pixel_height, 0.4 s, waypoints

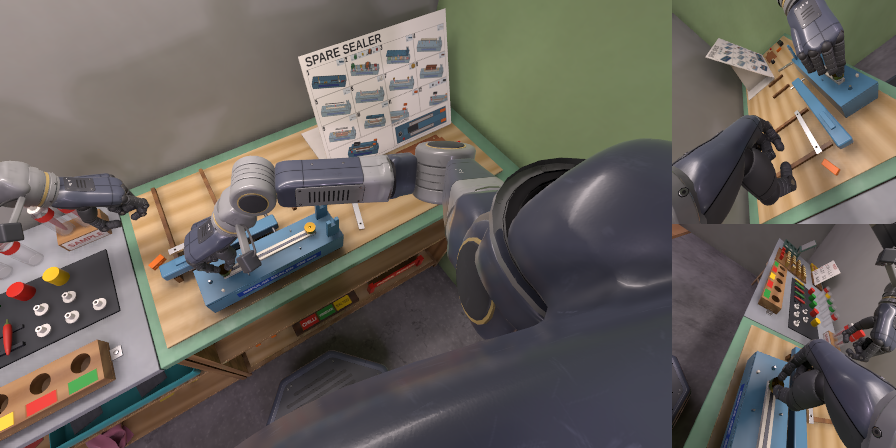R -226 574 233, 0 100 0, -97 0 -25, 0, tips 15 36 124, 16 58 125, 6 44 75, -10 40 66, -21 39 59. L -422 548 320, 0 100 0, -86 0 -50, 8, tips 17 -30 106, 18 -63 107, 7 -43 74, -10 -40 66, -21 -39 59. Base. Head -30 60. Camera 683, 0 87 50, 100 0 0

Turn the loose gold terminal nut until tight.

R221266104500593500502t501499501i499501500m500500500r500500501l501500500 L129221134500500500500t500500499i500500500m500500500r500500500l500500500 B500500500
